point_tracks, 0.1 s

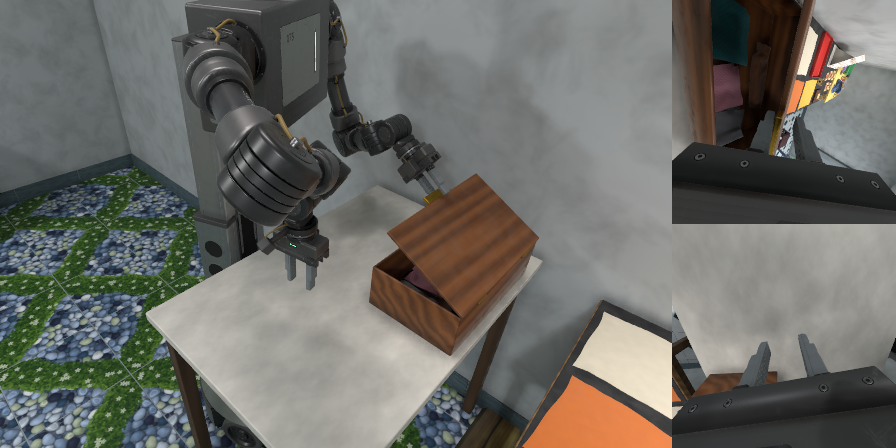R -75 119 930, -4 82 57, -83 -34 44, 40. L 272 -80 1128, 56 82 -12, 45 -42 -79, 27. Base. Camera 822, 4 -82 -57
0: (299.6, 232.9, 0.862)
1: (311.3, 283.5, 0.917)
2: (289.1, 272.5, 0.943)
10: (412.1, 155.6, 1.142)
11: (444.7, 188.0, 1.109)
12: (433.2, 196.5, 1.146)
base: (0.000, 0.000, 0.000)

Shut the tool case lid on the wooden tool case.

0: (299.5, 233.0, 0.862)
1: (311.3, 283.6, 0.917)
2: (289.0, 272.6, 0.943)
10: (410.3, 156.9, 1.147)
11: (443.0, 188.7, 1.114)
12: (431.8, 197.3, 1.151)
